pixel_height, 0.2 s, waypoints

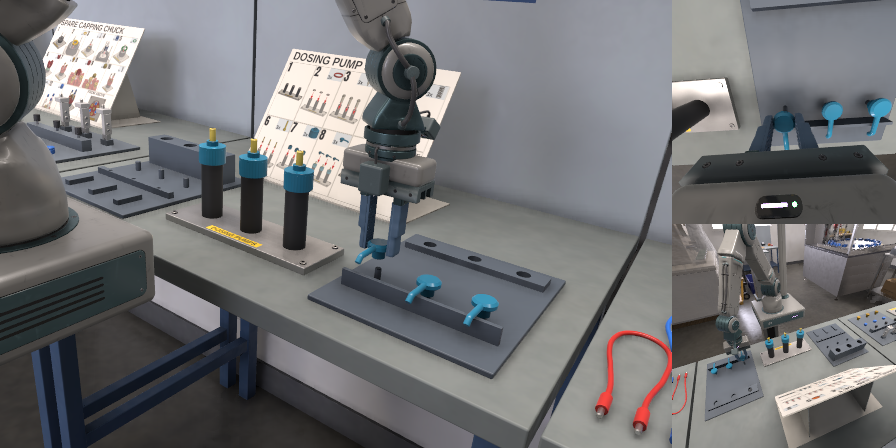R 81 278 670, 0 100 0, 82 0 -57, 30. Base. Camera 339, 3 36 93, 100 -8 0

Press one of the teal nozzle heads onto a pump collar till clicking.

R364187128500467500490 B500500500
